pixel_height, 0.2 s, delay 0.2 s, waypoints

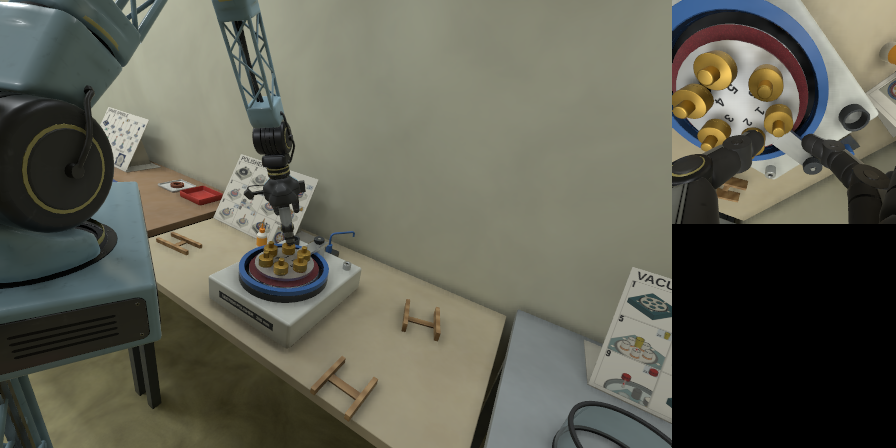R -82 438 879, 21 97 7, -17 -4 98, 42, tips 0 -35 175, 30 124 158, 0 30 177, -30 123 158. Base. Camera 630, 5 41 91, 99 -13 0

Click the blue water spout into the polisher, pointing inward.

R299224202499501499494t500504499i500499500m500494499r500501500 B500500500
